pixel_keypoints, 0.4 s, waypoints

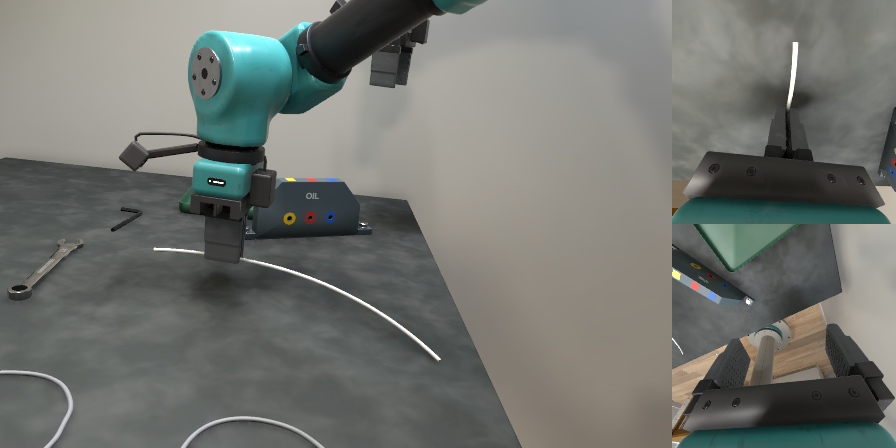R 85 -231 962, -11 95 29, 28 -25 93, 94. L -124 27 674, -12 95 29, 11 -28 95, 3. Camera 1081, 11 -95 -29

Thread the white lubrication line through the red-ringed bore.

R563161500 L427376535422526529412532539
